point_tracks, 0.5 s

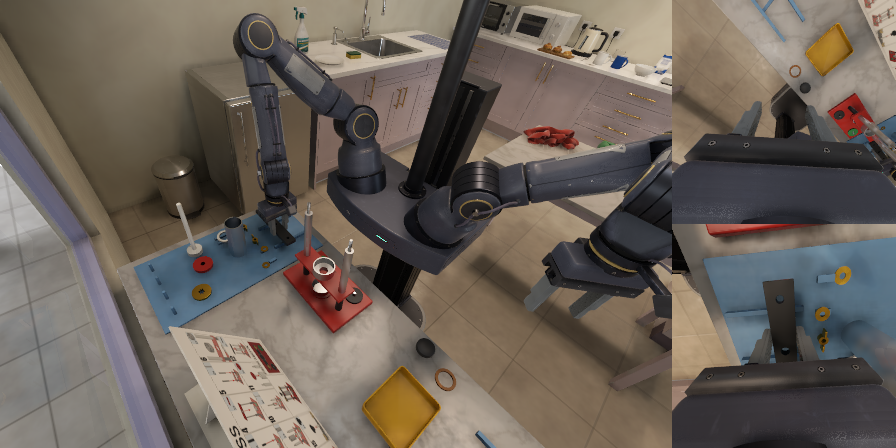R -185 14 977, -9 71 69, -76 40 -51, 33. L 352 131 483, -9 71 70, -99 -15 2, 63. Base. Camera 762, 9 -71 -70
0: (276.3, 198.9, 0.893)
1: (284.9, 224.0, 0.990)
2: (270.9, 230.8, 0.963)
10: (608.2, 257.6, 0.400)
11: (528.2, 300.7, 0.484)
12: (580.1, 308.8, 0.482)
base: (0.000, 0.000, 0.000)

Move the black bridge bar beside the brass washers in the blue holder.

0: (276.7, 200.8, 0.900)
1: (284.3, 225.9, 0.996)
2: (271.9, 231.8, 0.971)
10: (608.4, 257.7, 0.400)
11: (528.2, 300.8, 0.484)
12: (580.2, 308.9, 0.482)
